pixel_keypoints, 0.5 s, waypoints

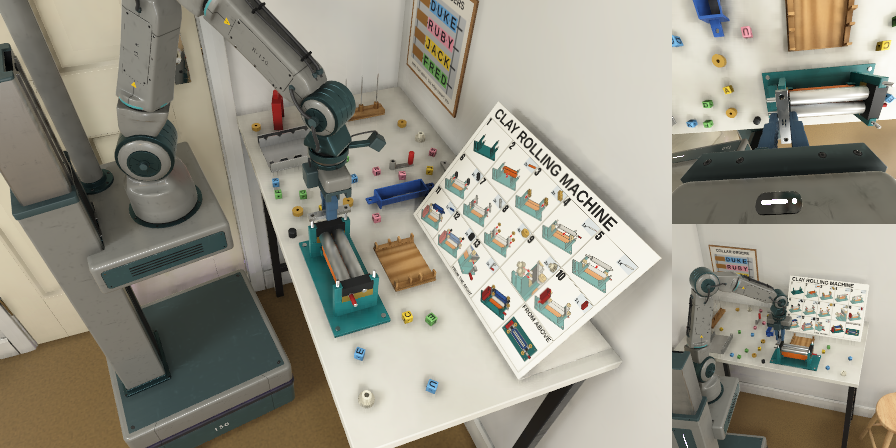R -13 -28 958, 0 70 72, 33 68 -66, 15. Camera 796, 0 -70 -72

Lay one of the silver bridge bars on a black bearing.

R492411510491478504494489514
